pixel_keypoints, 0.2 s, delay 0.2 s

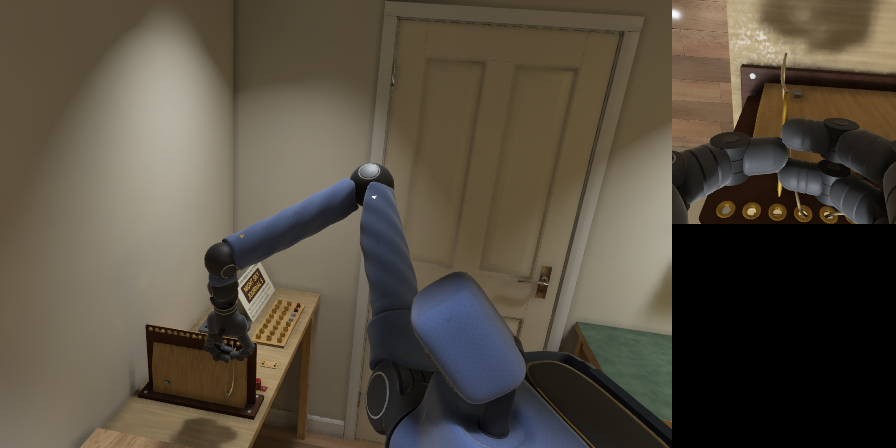R -303 385 1432, -3 85 52, -98 -12 14, 0, tips 0 -9 158, 15 7 160, -15 7 160. Base. Camera 1073, 7 -94 -33

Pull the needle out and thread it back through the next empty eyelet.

R391650503398697502391695502t500502499i500498499m500498499 B500500500
